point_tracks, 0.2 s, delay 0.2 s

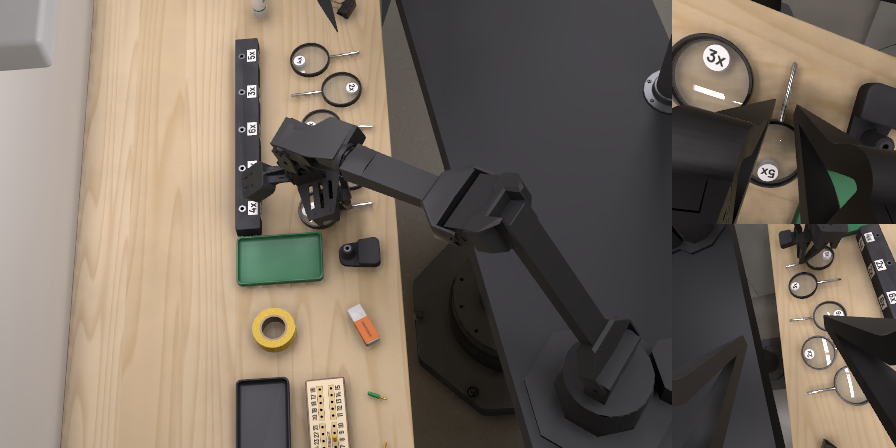R 34 -306 1684, 14 94 31, -99 14 2, 66. L 13 -35 1709, 37 41 83, 10 88 -47, 17. Camera 2389, -7 -47 -88
0: (346.9, -62.0, 1.647)
1: (386.2, 15.3, 1.683)
2: (329.5, 23.5, 1.684)
10: (312.7, 164.7, 1.609)
11: (344.6, 210.7, 1.700)
12: (342.2, 189.7, 1.718)

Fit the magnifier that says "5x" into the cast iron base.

0: (347.0, -62.0, 1.647)
1: (386.1, 15.3, 1.683)
2: (329.4, 23.5, 1.685)
10: (312.2, 168.3, 1.617)
11: (344.5, 213.6, 1.708)
12: (342.1, 192.6, 1.725)
